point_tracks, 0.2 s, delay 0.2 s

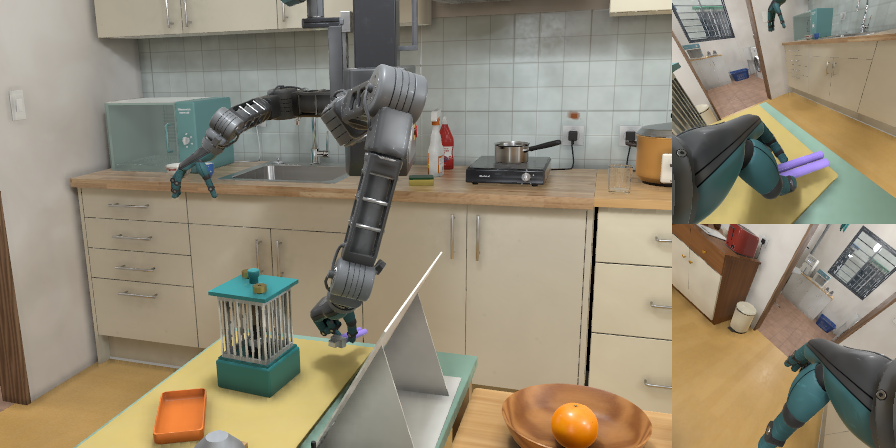R -403 -86 2000, 3 97 23, -98 -1 18, 96, tips 15 -12 123, 21 106 124, 4 106 125, -13 107 122. L 17 236 1493, 30 79 53, 77 13 -62, 12, tips 15 -28 124, 15 -64 125, 7 -45 63, -11 -43 56. Base. Camera 644, -3 -97 -23
0: (190.0, 150.9, 1.972)
1: (212.9, 193.0, 1.990)
2: (174.3, 192.9, 2.011)
3: (0.015, -0.012, 0.123)
4: (0.021, 0.106, 0.124)
5: (0.004, 0.106, 0.125)
6: (-0.013, 0.107, 0.122)
10: (325.6, 292.2, 1.429)
11: (348.6, 335.7, 1.483)
12: (337.0, 332.4, 1.503)
13: (0.015, -0.028, 0.124)
14: (0.015, -0.064, 0.125)
15: (0.007, -0.045, 0.063)
16: (-0.011, -0.043, 0.056)
base: (0.000, 0.000, 0.000)

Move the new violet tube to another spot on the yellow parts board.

0: (190.0, 150.9, 1.972)
1: (212.8, 192.9, 1.990)
2: (174.2, 192.8, 2.011)
10: (320.5, 302.0, 1.442)
11: (340.9, 344.5, 1.499)
12: (333.5, 342.4, 1.511)
13: (0.016, -0.038, 0.122)
14: (0.016, -0.055, 0.123)
